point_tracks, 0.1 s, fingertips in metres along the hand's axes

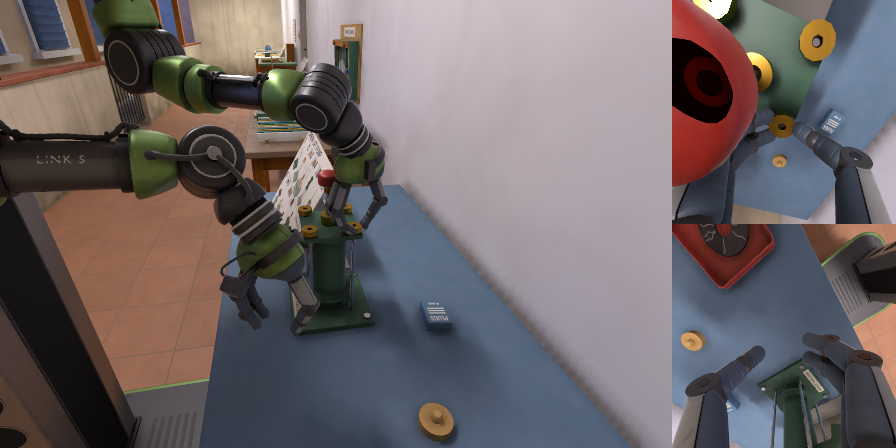R -85 137 497, -1 87 49, -94 -17 29, 40, tips 0 -30 146, 12 28 146, -12 28 147. L 38 -1 642, -2 87 49, 90 -19 38, 18, tips 0 18 144, 12 -19 146, -12 -16 145. Base. Camera 1259, 1 -87 -49
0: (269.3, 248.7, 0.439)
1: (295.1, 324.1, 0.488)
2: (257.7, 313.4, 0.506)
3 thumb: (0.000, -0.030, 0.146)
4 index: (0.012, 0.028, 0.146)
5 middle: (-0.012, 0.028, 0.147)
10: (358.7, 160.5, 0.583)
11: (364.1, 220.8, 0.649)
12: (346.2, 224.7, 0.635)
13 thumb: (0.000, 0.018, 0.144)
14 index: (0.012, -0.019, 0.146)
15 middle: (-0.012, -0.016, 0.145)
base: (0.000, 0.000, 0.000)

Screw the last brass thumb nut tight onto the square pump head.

0: (269.1, 248.8, 0.438)
1: (295.1, 324.4, 0.488)
2: (257.4, 313.6, 0.505)
4 index: (0.012, 0.028, 0.147)
10: (357.3, 159.9, 0.583)
11: (360.4, 221.2, 0.645)
12: (349.3, 222.8, 0.639)
13 thumb: (0.000, -0.011, 0.128)
14 index: (0.012, 0.008, 0.134)
15 middle: (-0.012, 0.005, 0.136)
